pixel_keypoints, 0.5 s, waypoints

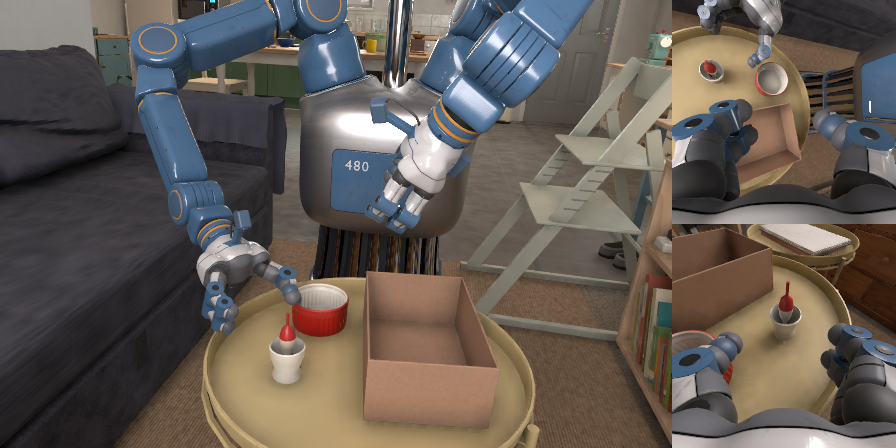R -108 110 720, 54 66 -52, -79 19 -59, 79, tips 0 -52 116, 15 50 118, -15 50 118. L 73 -41 664, -47 56 68, 21 -68 70, 55, tips 0 39 115, 15 -38 117, -15 -38 117. Camera 941, 5 -93 -36

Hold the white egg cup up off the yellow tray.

R392548485456625480401652488t500506500i500492500m500492500 L612356500558423502551482498t500500500i500500500m500500500
